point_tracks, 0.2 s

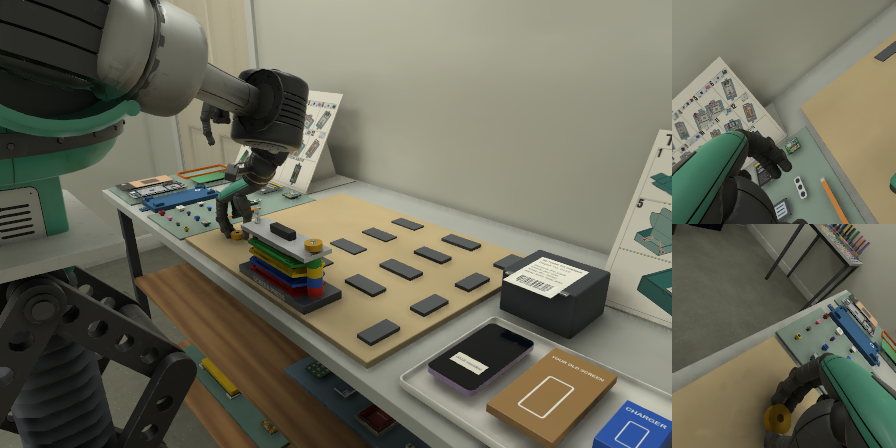R -218 18 1091, 4 93 38, -86 -16 48, 25, tips 15 25 125, 24 65 126, 7 65 126, -10 40 66, -22 39 60. L -261 -202 1157, 3 93 36, -77 25 -58, 50, tips 15 -14 124, 23 -79 125, 6 -79 125, -10 -41 66, -22 -39 60. Base. Camera 437, -3 -93 -37
0: (229.7, 179.0, 1.046)
1: (244.1, 232.9, 1.080)
2: (228.7, 229.6, 1.102)
3: (0.015, 0.025, 0.125)
4: (0.024, 0.065, 0.126)
5: (0.007, 0.065, 0.126)
6: (-0.010, 0.040, 0.066)
7: (-0.022, 0.039, 0.060)
10: (217.5, 83.3, 1.114)
11: (209.6, 138.7, 1.137)
12: (236.7, 134.3, 1.177)
13: (0.015, -0.014, 0.124)
14: (0.023, -0.079, 0.125)
15: (0.006, -0.079, 0.125)
16: (-0.010, -0.041, 0.066)
17: (-0.022, -0.039, 0.060)
base: (0.000, 0.000, 0.000)

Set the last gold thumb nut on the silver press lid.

0: (229.9, 179.2, 1.046)
1: (241.6, 232.5, 1.084)
2: (231.5, 230.4, 1.098)
3: (0.016, 0.034, 0.123)
4: (0.023, 0.063, 0.124)
5: (0.007, 0.063, 0.124)
6: (-0.010, 0.040, 0.064)
7: (-0.021, 0.039, 0.058)
10: (217.5, 83.3, 1.114)
11: (209.7, 138.7, 1.137)
12: (236.8, 134.3, 1.177)
